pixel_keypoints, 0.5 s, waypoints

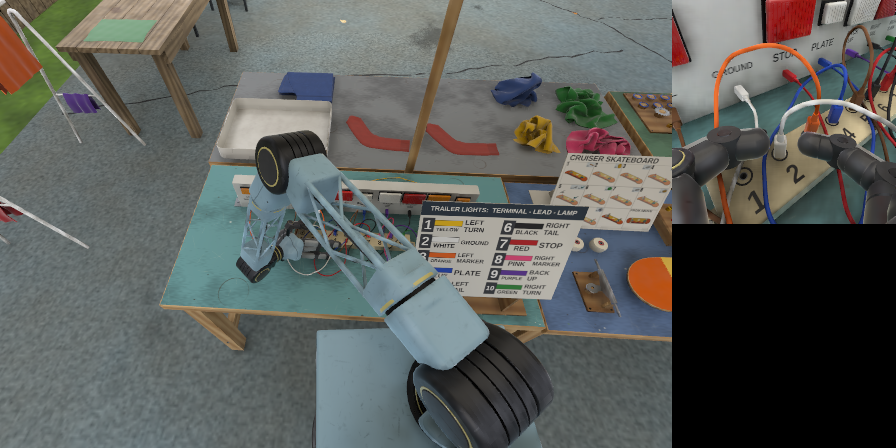R -86 23 1186, 62 -39 68, 75 55 -37, 23, tips 0 -25 158, 30 123 158, 0 22 160, -30 125 157. Base. Head -2 57. Camera 1912, 0 -55 -84

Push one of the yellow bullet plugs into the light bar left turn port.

R426513431452494433457503434t500500500i500502499m500500500r500500501 B500500500 E500500
